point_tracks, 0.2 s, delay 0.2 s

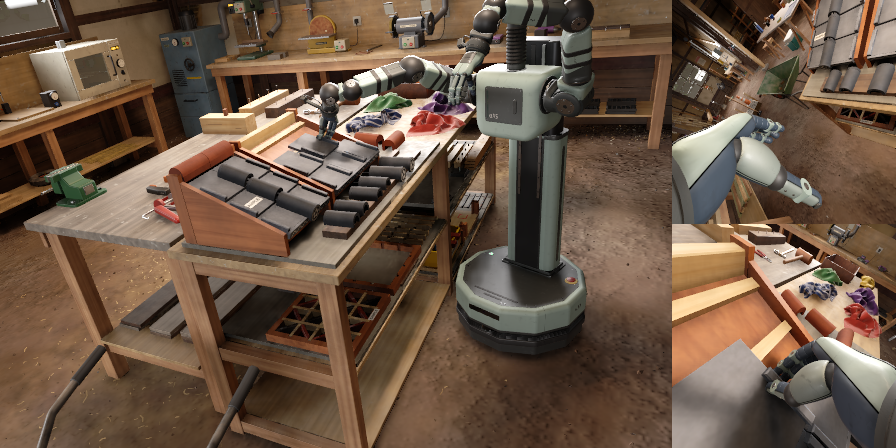R -51 -316 1870, -31 85 42, 35 -30 89, 6, tips 13 27 105, 17 46 105, 3 46 105, -10 45 102. L 349 -350 1421, 14 89 44, 74 -39 55, 81, tips 13 10 103, 18 -89 104, 3 -89 105, -11 -90 102. Base. Camera 1516, -14 -89 -44
0: (331.1, 104.4, 1.820)
1: (319.5, 136.4, 1.859)
2: (322.2, 135.3, 1.882)
3: (0.013, 0.027, 0.105)
4: (0.017, 0.046, 0.105)
5: (0.003, 0.046, 0.105)
6: (-0.010, 0.045, 0.102)
10: (460.5, 50.6, 1.368)
11: (472.6, 91.1, 1.449)
12: (450.5, 100.4, 1.393)
13: (0.013, 0.010, 0.103)
14: (0.018, -0.089, 0.104)
15: (0.003, -0.089, 0.105)
16: (-0.011, -0.090, 0.102)
base: (0.000, 0.000, 0.000)

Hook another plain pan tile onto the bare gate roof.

0: (330.0, 108.6, 1.820)
1: (318.2, 140.4, 1.858)
2: (320.3, 139.6, 1.876)
3: (0.016, 0.067, 0.082)
4: (0.017, 0.025, 0.093)
5: (0.004, 0.034, 0.098)
6: (-0.009, 0.042, 0.101)
10: (460.5, 50.6, 1.368)
11: (472.7, 91.1, 1.449)
12: (450.6, 100.4, 1.393)
